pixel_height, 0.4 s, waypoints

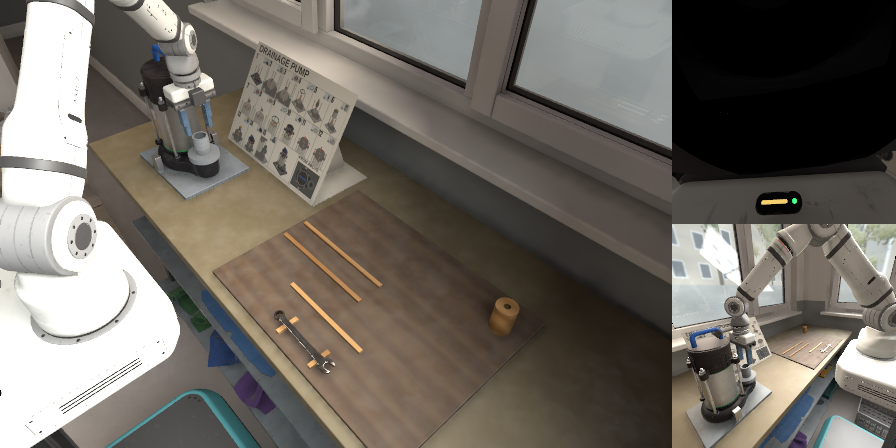R -356 644 1059, 0 100 1, 74 -1 68, 50. Base. Camera 809, 0 68 73, 100 1 0

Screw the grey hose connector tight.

R206116216500501500500 B500500500
